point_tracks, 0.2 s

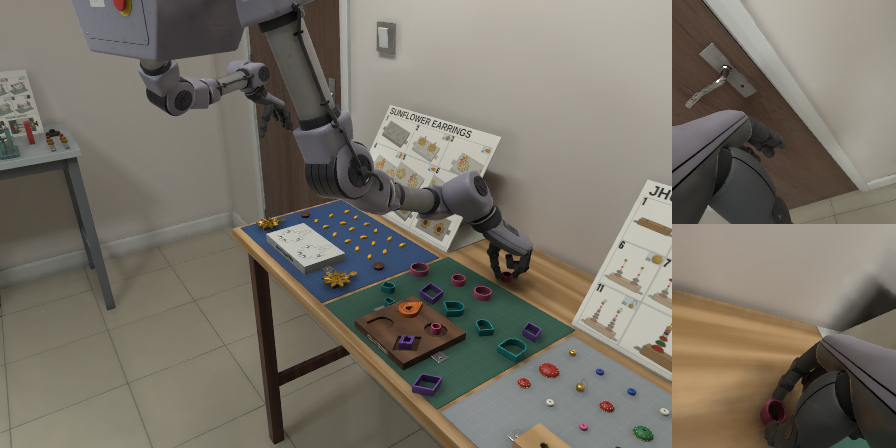R 375 108 1113, 3 90 44, 99 3 -14, 10, tips 15 29 124, 22 64 125, 5 44 72, -11 40 64, -27 38 58. L -198 -309 1679, 3 90 44, -67 34 -66, 96, tips 15 12 123, 26 -105 124, 5 -106 125, -16 -106 122, -40 -102 103. Base. Camera 614, -3 -90 -44
0: (513.4, 223.2, 1.060)
1: (499.6, 272.2, 1.115)
2: (513.7, 272.8, 1.111)
3: (0.015, 0.029, 0.124)
4: (0.022, 0.064, 0.125)
5: (0.005, 0.044, 0.072)
6: (-0.011, 0.040, 0.064)
7: (-0.027, 0.038, 0.058)
10: (272.2, 92.4, 1.627)
11: (261.6, 133.1, 1.641)
12: (288.0, 125.4, 1.718)
13: (0.015, 0.012, 0.123)
14: (0.026, -0.105, 0.124)
15: (0.005, -0.106, 0.125)
16: (-0.016, -0.106, 0.122)
17: (-0.040, -0.102, 0.103)
base: (0.000, 0.000, 0.000)

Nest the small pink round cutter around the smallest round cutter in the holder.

0: (514.1, 216.8, 1.053)
1: (502.4, 266.5, 1.107)
2: (512.0, 266.9, 1.104)
3: (0.016, 0.033, 0.123)
4: (0.022, 0.061, 0.125)
5: (0.005, 0.044, 0.070)
6: (-0.011, 0.041, 0.062)
7: (-0.027, 0.039, 0.056)
10: (272.3, 92.3, 1.627)
11: (261.7, 133.1, 1.641)
12: (288.1, 125.3, 1.718)
